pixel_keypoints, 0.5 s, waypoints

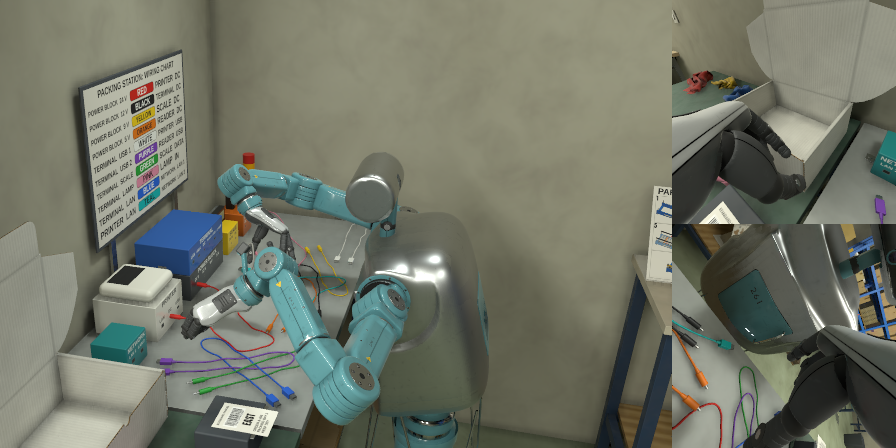R -162 94 1723, -7 100 5, 97 8 -23, 72, tips 15 -12 123, 15 106 124, 7 43 74. L -284 216 1395, -46 59 66, 66 -27 70, 14, tips 15 -26 124, 15 -68 126, 7 -43 74. Base. Camera 974, 4 -92 -40

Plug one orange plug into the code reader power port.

R438486494418553496449560499t500501500i500500500m500500499 L381611500368651502353662499t500500500i501500500m500500500
